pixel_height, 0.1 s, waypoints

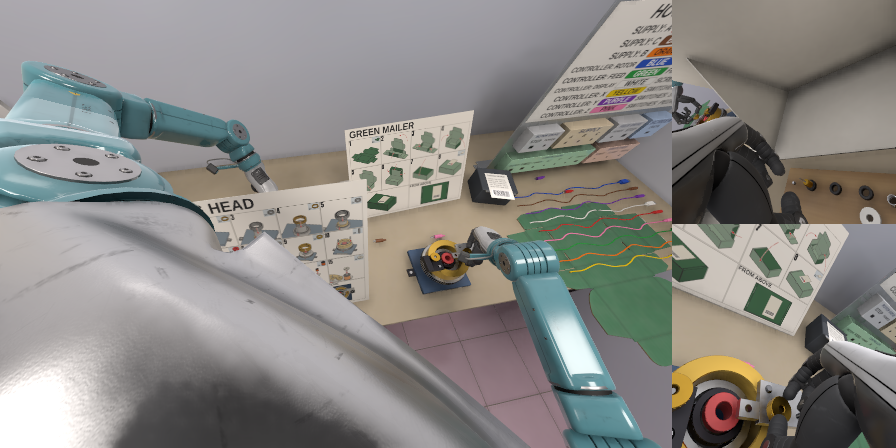R 367 574 259, 0 100 0, 36 0 93, 10, tips 17 29 106, 18 65 107, 7 43 70. L -201 569 415, 0 100 0, -75 0 66, 11, tips 17 -28 107, 18 -66 107, 6 -44 74. Base. Head 39 58. Camera 674, 0 85 53, 100 0 0

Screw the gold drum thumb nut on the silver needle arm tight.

R466253099500460500502t500499500i500503500 L271206106500500500501t500500500i500500500m500500499 B500500500
